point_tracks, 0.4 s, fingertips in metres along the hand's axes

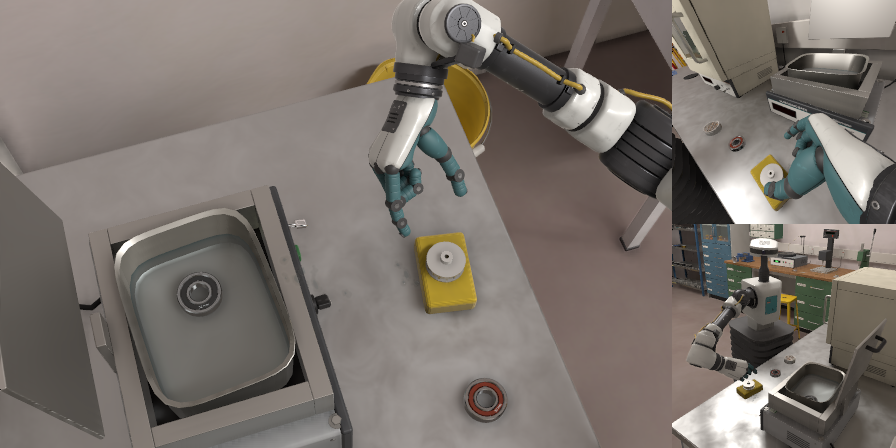R 117 -22 1173, 43 81 40, -79 55 -27, 51, tips 15 2 125, 15 92 126, 6 44 74, -10 40 66, -21 39 59. Camera 1184, -1 -45 -89
0: (390.5, 122.9, 1.125)
1: (451.4, 190.1, 1.182)
2: (407.8, 221.3, 1.163)
3 thumb: (0.015, 0.002, 0.125)
4 index: (0.015, 0.092, 0.126)
5 middle: (0.006, 0.044, 0.074)
6 ring: (-0.010, 0.040, 0.066)
7 little: (-0.021, 0.039, 0.059)

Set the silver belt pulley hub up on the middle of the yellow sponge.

0: (388.2, 120.8, 1.124)
1: (449.7, 187.7, 1.181)
2: (406.4, 219.2, 1.162)
7 little: (-0.022, 0.039, 0.059)
